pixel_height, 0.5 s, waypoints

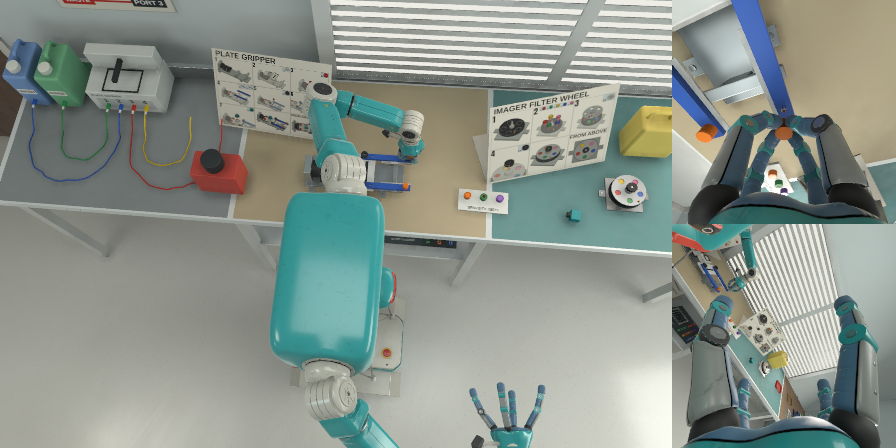R 297 1282 52, 0 7 100, 93 -36 3, 126, tips 0 -73 123, 72 0 123, 0 72 123, -72 0 123. L 153 1718 843, 6 100 0, -36 2 93, 11, tips 0 11 122, 12 0 122, 0 -13 123, -13 0 122. Base. Camera 1814, -6 94 33, 100 6 0

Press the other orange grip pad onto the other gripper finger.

R506391532 L406155093500499506489t500479486i473500479m500530478r529500479 B500500500
